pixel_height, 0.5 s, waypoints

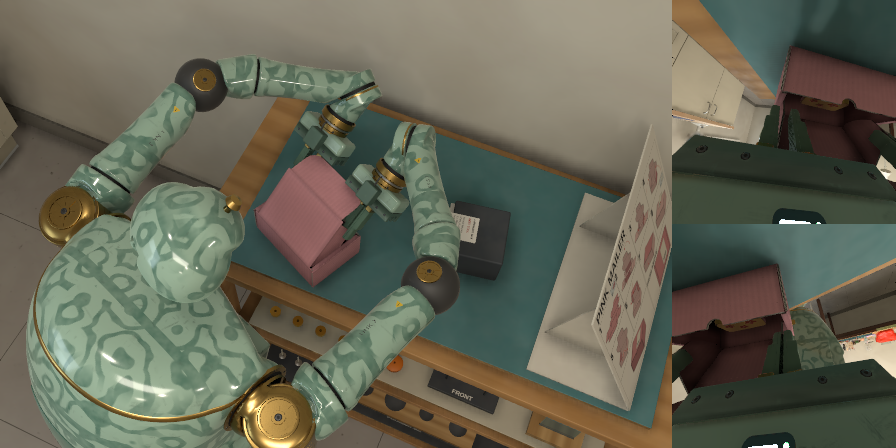R 37 1248 682, -56 67 -48, 66 1 -76, 2. L -59 1249 803, -54 69 -48, 67 1 -74, 14. Base. Camera 1358, 1 87 49, 100 -1 0

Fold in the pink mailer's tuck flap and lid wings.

R346231107501500498499 L291142165514520463500 B500500500
